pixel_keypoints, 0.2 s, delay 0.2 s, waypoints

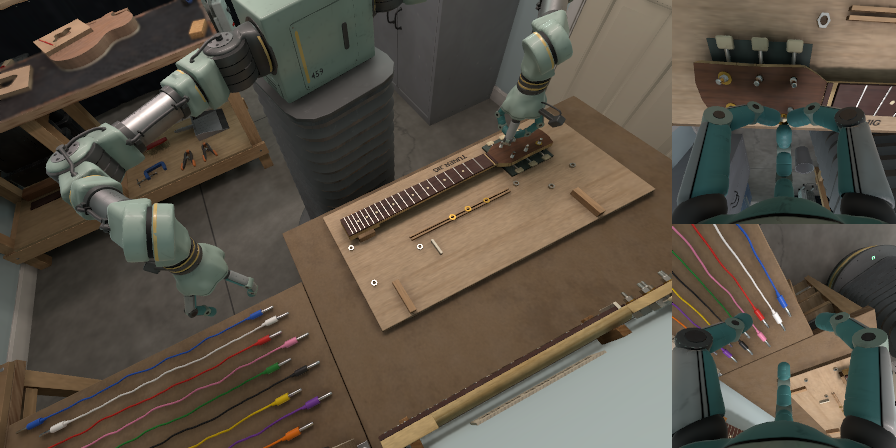R -218 134 642, 17 52 84, 57 -74 35, 80, tips 0 -48 147, 42 24 147, -42 24 147. L 455 -226 833, 16 52 84, -54 76 -37, 10, tips 0 13 132, 12 -6 132, -11 -6 133. Base. Camera 739, -16 -52 -84

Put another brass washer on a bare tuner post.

R360561500375627502407570499t500499500i500500500m500500500 L696300515678363515681356511t500497499i496502497m503501498 B500499500
